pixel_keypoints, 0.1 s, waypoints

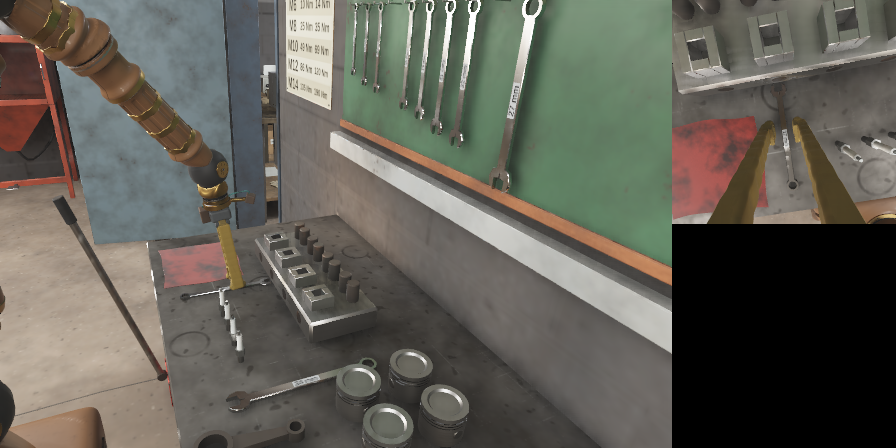R -279 145 1232, 10 88 46, 38 40 -84, 36. Camera 689, 4 -91 -41

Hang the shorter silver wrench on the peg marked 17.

R390524502397572502401587502
